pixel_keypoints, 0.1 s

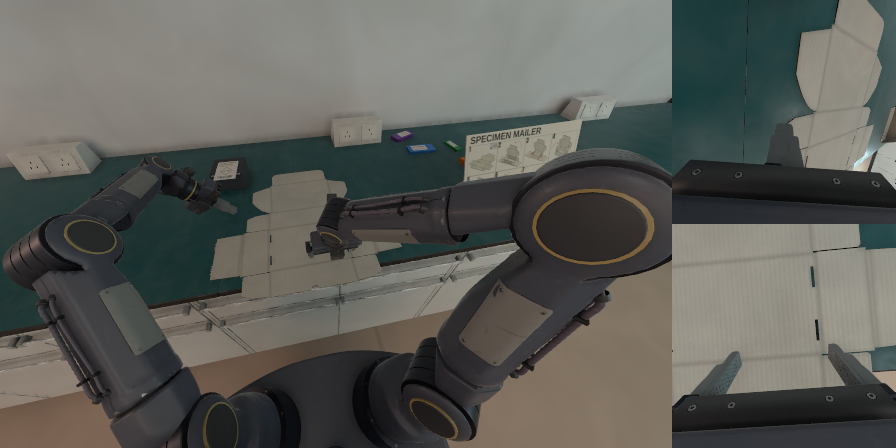R -10 74 632, -6 36 93, 98 -16 13, 110. L -343 -47 742, 58 38 73, 77 -54 -33, 0. Base. Camera 573, 0 -66 -75

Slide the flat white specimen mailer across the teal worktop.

R488550439462565454510553456 L357452519399469508395474511 B500500500
